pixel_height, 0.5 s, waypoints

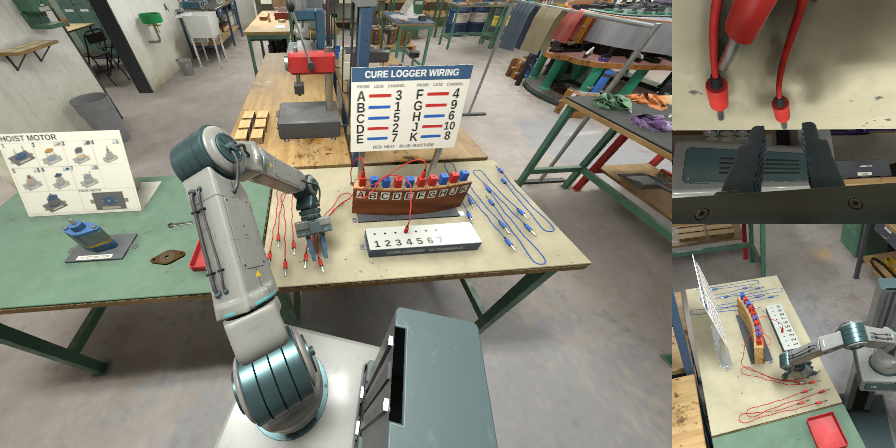R -52 643 459, 21 71 -67, 95 0 30, 28. Base. Head -77 47. Camera 680, 0 73 68, 100 0 0

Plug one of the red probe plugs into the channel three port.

R319259017500499500500 B500500500
